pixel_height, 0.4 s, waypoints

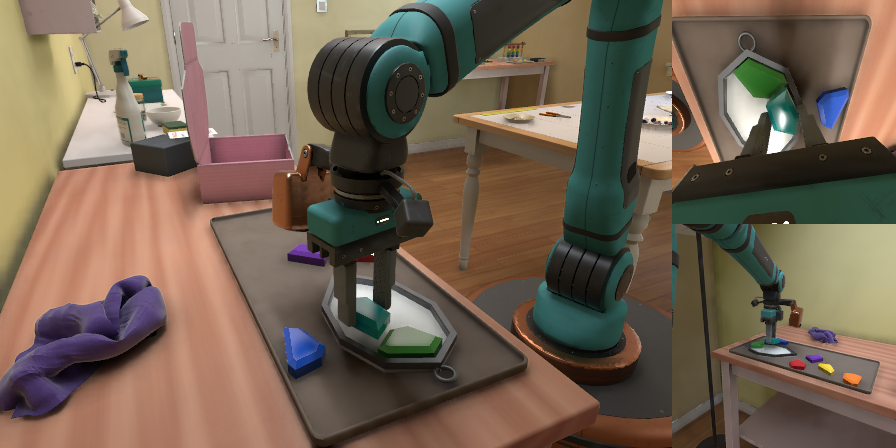R 27 277 412, 0 100 0, -80 0 -59, 38. Camera 326, -1 40 91, 100 1 0

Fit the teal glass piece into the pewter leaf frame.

R362315034500501500494
